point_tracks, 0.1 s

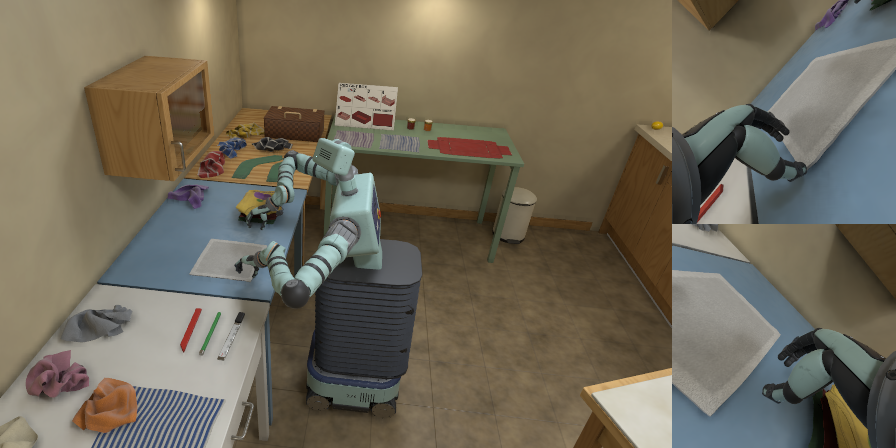R -350 11 2084, -21 86 46, -98 -21 -5, 39, tips 13 14 104, 18 65 105, 3 65 106. L -352 193 1887, -23 74 64, 91 39 -12, 44, tips 13 -11 104, 17 -67 105, 3 -67 106. Base. Camera 1227, 5 -84 -54
0: (258.7, 201.4, 2.028)
1: (261.6, 226.9, 2.086)
2: (248.4, 224.1, 2.083)
3: (0.013, 0.014, 0.104)
4: (0.018, 0.065, 0.105)
5: (0.003, 0.065, 0.106)
10: (249.7, 250.5, 1.810)
11: (253.5, 274.9, 1.883)
12: (239.1, 268.4, 1.891)
13: (0.013, -0.011, 0.104)
14: (0.017, -0.067, 0.105)
15: (0.003, -0.067, 0.106)
base: (0.000, 0.000, 0.000)

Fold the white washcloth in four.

0: (252.3, 201.7, 2.019)
1: (257.2, 227.0, 2.080)
2: (242.7, 224.3, 2.078)
3: (0.013, 0.011, 0.104)
4: (0.017, 0.068, 0.105)
5: (0.003, 0.068, 0.105)
10: (243.9, 243.8, 1.803)
11: (249.3, 269.2, 1.872)
12: (234.7, 263.6, 1.881)
13: (0.013, -0.010, 0.105)
14: (0.018, -0.067, 0.105)
